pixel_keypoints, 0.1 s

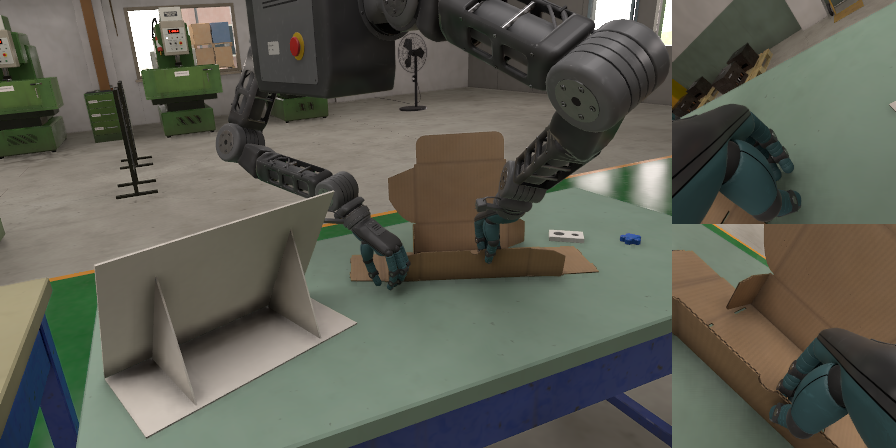R 331 71 1083, 7 94 35, -16 -33 93, 0, tips 16 39 123, 20 52 125, 5 49 123, -12 48 122. L 105 125 1068, 16 93 34, -77 -10 63, 20, tips 15 -29 125, 21 -64 125, 4 -64 125, -12 -65 122. Base. Camera 521, -7 -94 -35

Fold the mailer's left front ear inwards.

R650474506651554505647549505t503531484i499480490m500495498r500500500 L540508501538581503556587499t500500499m500500500r499500500 B500500500
